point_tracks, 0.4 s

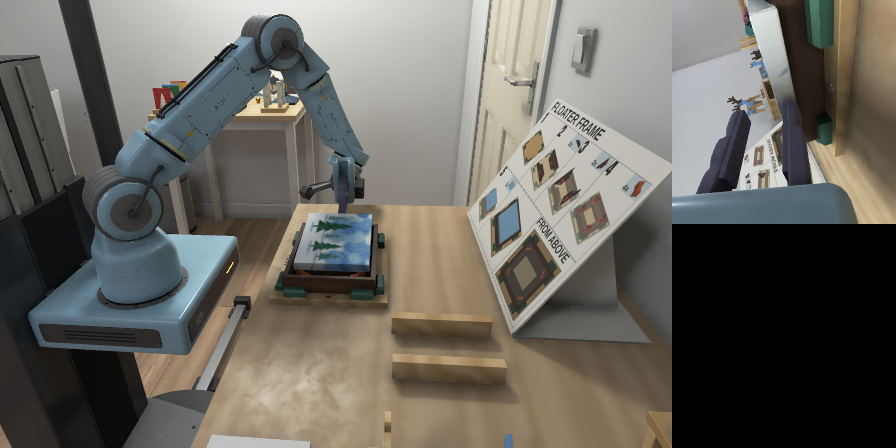R 12 -28 939, -9 66 -74, 4 75 66, 30. Camera 1249, -3 -90 -44
0: (345.3, 175.7, 1.028)
1: (340.6, 200.0, 0.922)
2: (341.4, 218.6, 0.956)

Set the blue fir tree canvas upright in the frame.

0: (345.4, 179.0, 1.011)
1: (340.5, 204.2, 0.905)
2: (341.4, 222.9, 0.938)
